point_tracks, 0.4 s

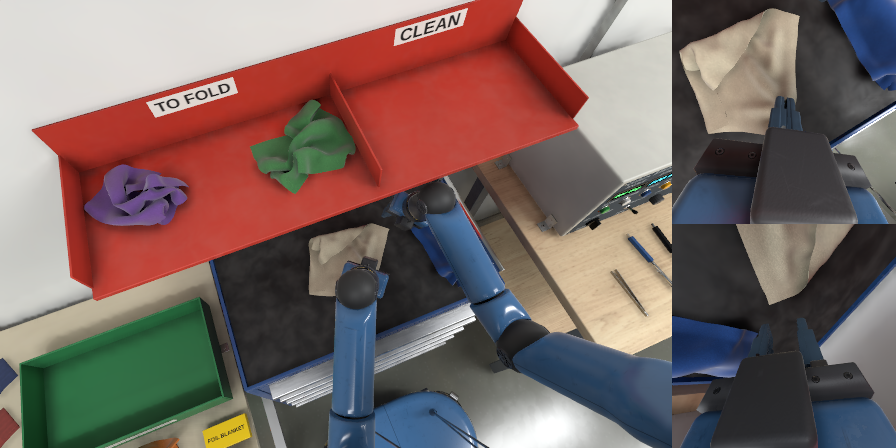R 149 -21 1035, -24 12 96, -88 -45 -16, 36. L 78 115 954, 18 -2 98, 94 30 -17, 2. Base. Camera 991, -2 -44 -90
0: (413.3, 207.4, 0.919)
1: (402.4, 219.8, 1.039)
2: (383.8, 209.9, 1.030)
10: (362.2, 279.7, 0.836)
11: (372.5, 273.3, 0.952)
12: (363.7, 270.3, 0.955)
base: (0.000, 0.000, 0.000)

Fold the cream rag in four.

0: (430.1, 212.1, 0.906)
1: (411.0, 226.4, 1.023)
2: (395.0, 212.4, 1.012)
10: (361.8, 281.7, 0.808)
11: (371.0, 273.1, 0.925)
12: (363.2, 269.2, 0.927)
